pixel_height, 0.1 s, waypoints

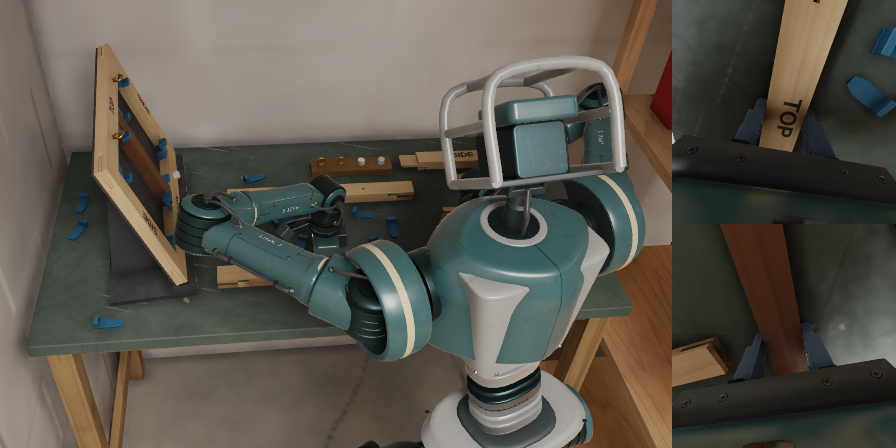R 317 1133 1137, 0 100 0, 100 0 4, 42. L 17 1133 1101, 0 100 0, -12 0 99, 42. Base. Camera 1149, 3 67 74, 100 -4 0

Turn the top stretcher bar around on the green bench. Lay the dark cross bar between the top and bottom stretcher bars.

R461261016500500500490 L322268018501501500490 B500500500
